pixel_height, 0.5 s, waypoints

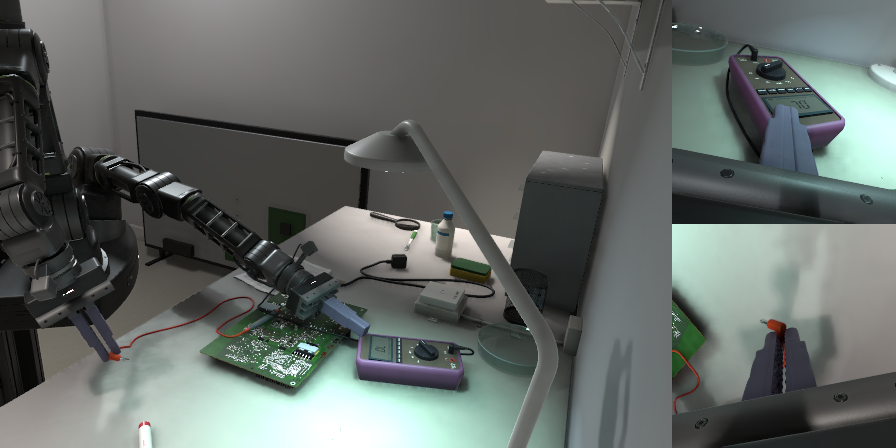R -344 490 717, 34 93 14, -77 36 -53, 6. L 75 507 851, 78 25 -57, -59 0 -81, 0. Camera 566, 2 33 94, 100 -5 0

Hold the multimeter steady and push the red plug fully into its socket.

R175342107467446485494 L360329053501500501501
